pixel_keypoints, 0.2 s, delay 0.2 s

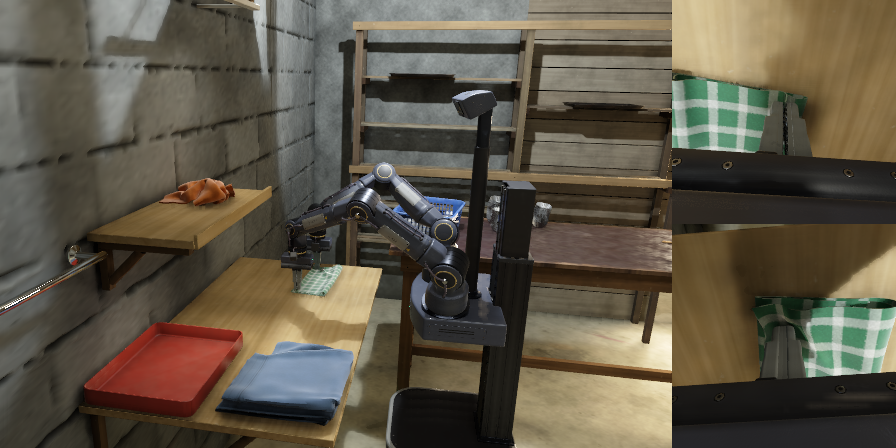R -76 171 2151, -2 96 27, 99 6 -15, 0. L -142 226 1941, -2 96 27, -99 -6 16, 2. Base. Camera 770, 2 -96 -27

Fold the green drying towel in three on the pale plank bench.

R481517508478559508483559508 L460544501456590501465591500
